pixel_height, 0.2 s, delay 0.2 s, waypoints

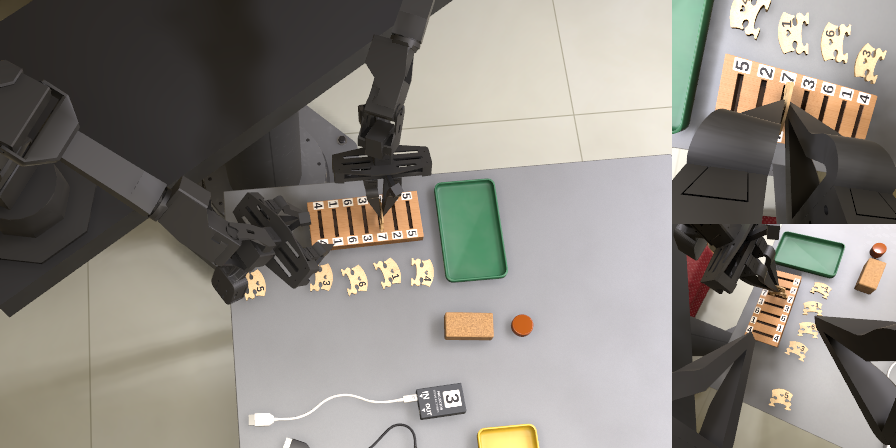R -20 1520 535, 57 75 34, 60 -10 -80, 58. L 85 1637 620, 1 91 -42, -99 -3 -11, 2. Camera 1688, 1 94 34, 100 -1 0

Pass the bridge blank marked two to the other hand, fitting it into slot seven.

R314233169500501499499 L381209050499500500498
